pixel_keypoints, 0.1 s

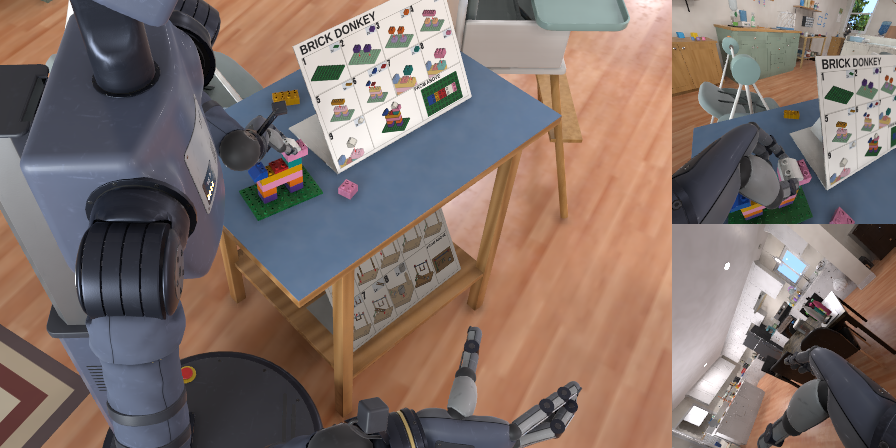R 202 154 809, 58 -67 46, 82 47 -34, 96, tips 15 -12 123, 21 106 124, 4 106 125, -13 107 122, -28 104 102. L -102 -167 1540, 58 23 78, 49 67 -56, 15, tips 16 -25 124, 15 -64 125, 7 -45 63, -10 -43 56, -22 -42 51. Base. Camera 1936, -1 -64 -77

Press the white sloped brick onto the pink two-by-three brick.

R629840501637666501732750501t500500500 L413355506453389509448380503t503465486i507534484m500500500r500500500l500500500 B500500500
